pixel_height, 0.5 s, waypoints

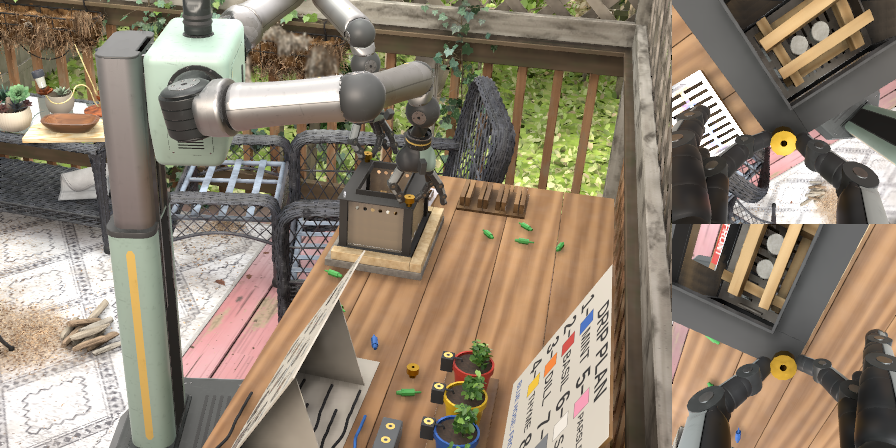R 191 915 1854, -6 99 15, 97 2 23, 20, tips 0 -21 145, 23 84 143, 0 18 146, -23 78 145. L 98 914 2111, 5 99 -14, -80 -5 -60, 20, tips 0 19 145, 23 -78 145, 0 -18 146, -23 -83 144. Base. Camera 1113, 1 47 88, 100 -2 0

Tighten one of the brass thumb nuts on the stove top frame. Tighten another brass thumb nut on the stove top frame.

R409195200506394484509t500495500i500503498m500505500r500505498 L366151201495394516509t500506500i500495498m500496500r500496497 B500500500
